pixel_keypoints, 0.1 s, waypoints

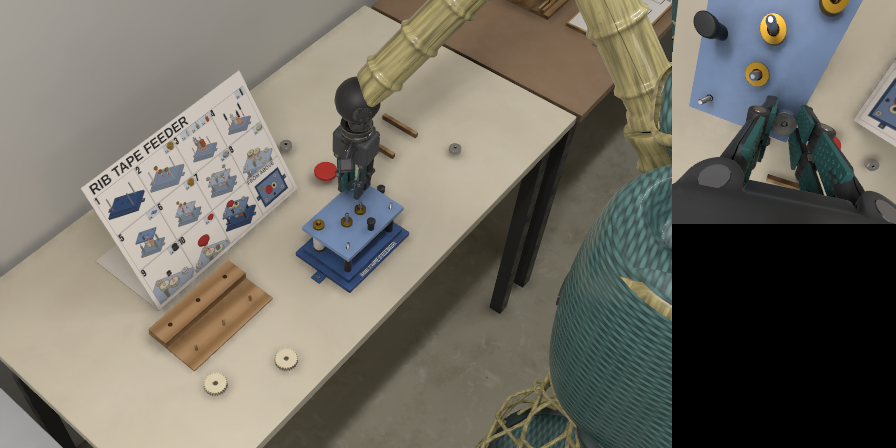R 38 -86 1821, -1 63 78, -84 -43 34, 24. Base. Camera 1486, 0 -63 -78

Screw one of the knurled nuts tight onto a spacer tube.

R519377499529443500505431499 B500500500
